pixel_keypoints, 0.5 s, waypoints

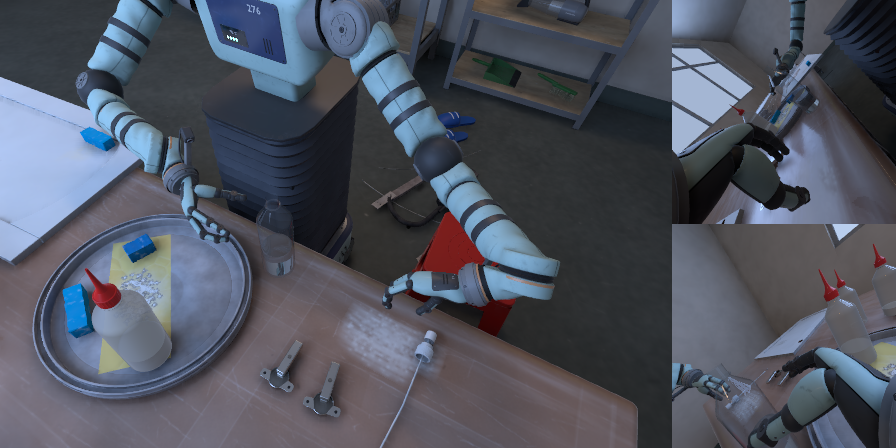R -188 -16 710, 95 31 9, -19 74 -64, 80, tips 13 -7 104, 18 84 106, 3 86 106. L 120 139 671, -37 63 68, 92 34 18, 46, tips 13 -10 104, 18 -68 105, 4 -69 105. Camera 679, 5 -65 -76

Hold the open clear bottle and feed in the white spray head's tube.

R332454500t500500501i500501500 L623565523614661467575632508t500500500i500500500m500499500
